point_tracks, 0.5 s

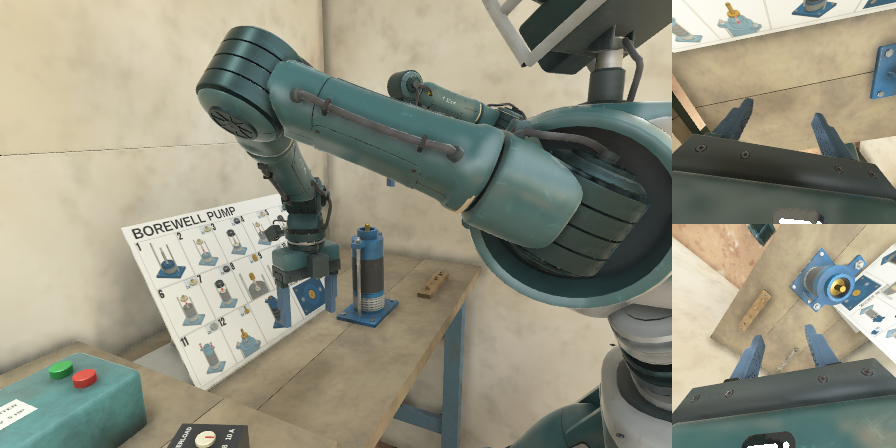R 156 -102 952, 2 97 24, -91 12 -40, 56. L -48 156 727, 2 97 23, 81 -15 56, 82. Base. Camera 410, -3 -98 -22
0: (403.1, 126.0, 0.923)
1: (415.6, 177.9, 0.967)
2: (388.0, 180.4, 0.936)
10: (305.2, 245.9, 0.700)
11: (331.3, 303.3, 0.756)
12: (282.7, 319.0, 0.698)
base: (0.000, 0.000, 0.000)

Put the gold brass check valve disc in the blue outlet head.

0: (408.6, 132.9, 0.938)
1: (421.8, 183.4, 0.983)
2: (393.4, 186.5, 0.951)
10: (305.0, 246.0, 0.699)
11: (331.2, 303.4, 0.755)
12: (282.5, 319.2, 0.698)
